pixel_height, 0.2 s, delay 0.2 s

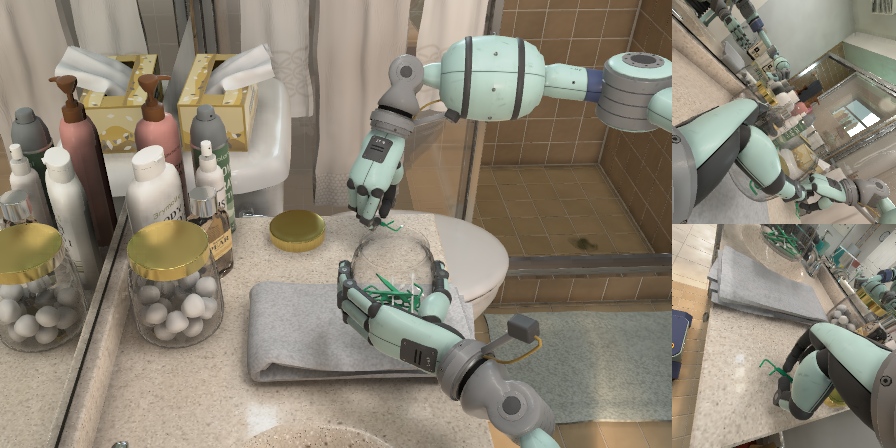R 68 662 886, 1 100 1, -50 1 -87, 2, tips 17 34 106, 18 58 108, 6 44 67, -10 41 59. L 72 549 642, -2 -1 100, 100 0 2, 89, tips 15 2 124, 22 -105 121, 4 -99 127, -12 -105 122. Camera 688, 0 60 80, 100 -1 0

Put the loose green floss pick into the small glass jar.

R380203093486516489499t500503499i500498499m500500500r500499500 L395270140500500500485t496467498i500518504m501523499r502512502
